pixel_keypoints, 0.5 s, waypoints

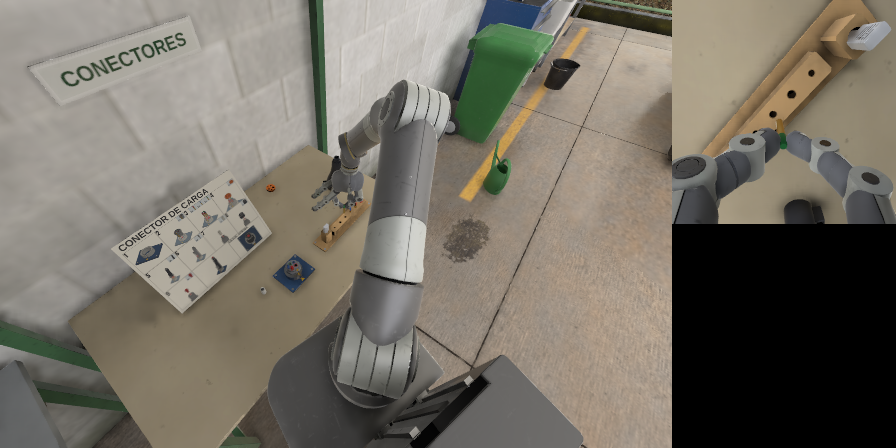R 32 -78 1091, -8 60 80, -100 -4 -7, 3, tips 0 -15 176, 30 112 167, 0 11 178, -30 116 164. Base. Camera 942, 0 -60 -80

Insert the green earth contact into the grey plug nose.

R489440406490476414486475414t500509497i500491506m500487494r500485510 B500500500
